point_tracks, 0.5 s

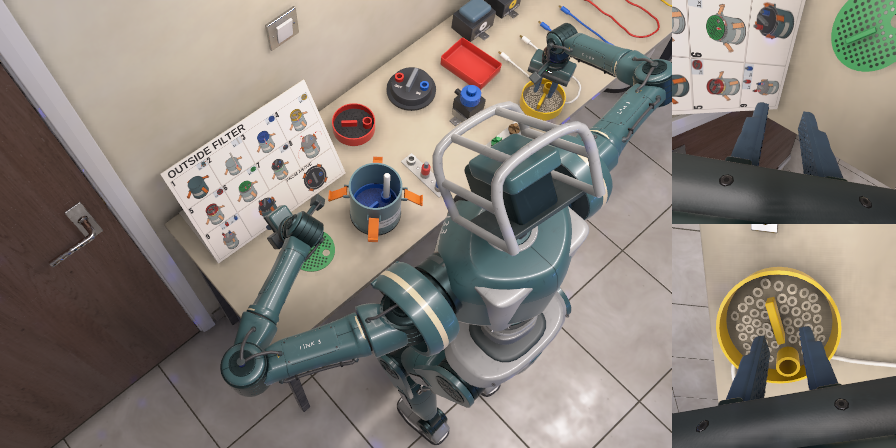R 573 -369 1927, 4 44 89, -86 -44 26, 30. L -137 21 1606, -36 4 93, 55 81 18, 30. Base. Camera 1655, -5 -44 -90
0: (553.1, 60.8, 1.820)
1: (551.4, 92.7, 1.921)
2: (534.5, 85.6, 1.934)
10: (291.1, 230.5, 1.494)
11: (281.7, 240.9, 1.610)
12: (269.3, 223.2, 1.601)
base: (0.000, 0.000, 0.000)

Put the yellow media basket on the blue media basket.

0: (551.9, 68.5, 1.836)
1: (550.4, 99.5, 1.937)
2: (533.4, 92.8, 1.950)
10: (291.2, 230.4, 1.494)
11: (281.7, 240.8, 1.610)
12: (269.2, 223.2, 1.601)
